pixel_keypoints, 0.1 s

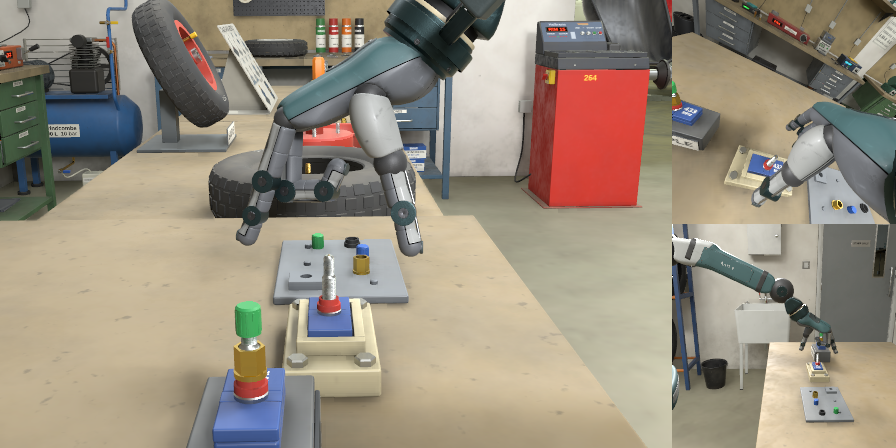R -7 6 529, -5 100 4, -97 -6 25, 71, tips 15 -12 123, 15 104 124, 6 43 74. Camera 240, -1 -96 -26

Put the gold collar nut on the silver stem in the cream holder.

R497245500541513506437502498t500514501i500489501m500500500
